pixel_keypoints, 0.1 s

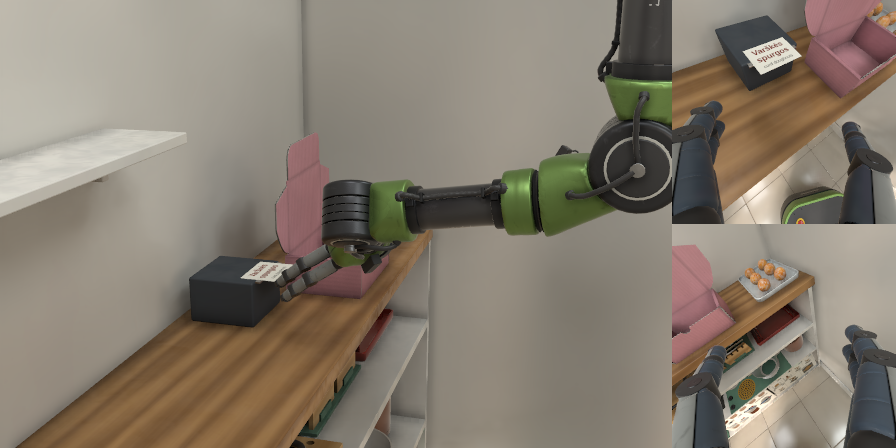R 350 -23 1631, -66 33 68, 72 2 69, 126, tips 0 -75 146, 12 74 147, -12 74 147. L -11 78 1297, -40 46 80, 83 -18 52, 126, tips 0 75 145, 12 -74 147, -12 -74 147. Base. Camera 534, -1 -96 -28

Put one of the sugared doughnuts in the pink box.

R738446500t500501500i500499500m500499500 L525523500t500499500i500501500m500501500
